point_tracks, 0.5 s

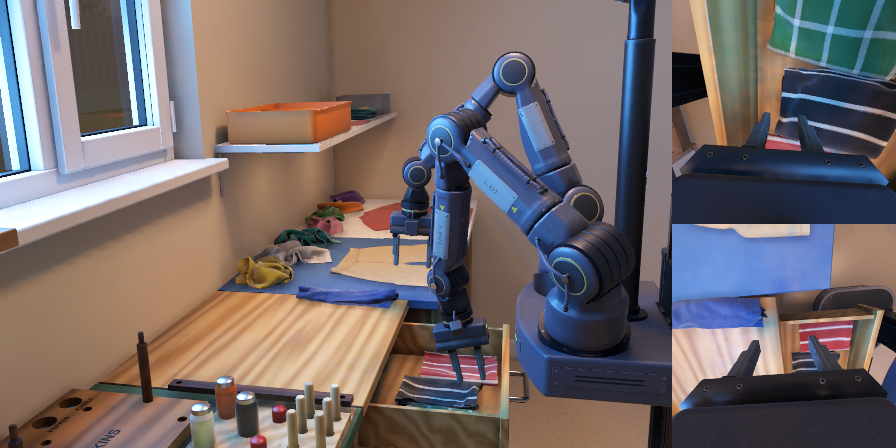R 189 93 1636, -2 97 24, 97 7 -24, 70. L 293 328 1435, 25 95 17, -94 20 29, 38. Base. Camera 1353, -4 -97 -23
0: (413.6, 213.2, 1.607)
1: (393.6, 258.8, 1.647)
2: (429.6, 262.0, 1.626)
10: (457.7, 322.7, 1.415)
11: (456.6, 375.8, 1.444)
12: (483.4, 372.3, 1.427)
base: (0.000, 0.000, 0.000)

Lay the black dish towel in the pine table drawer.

10: (457.9, 302.3, 1.399)
11: (453.4, 356.2, 1.429)
12: (482.1, 353.5, 1.412)
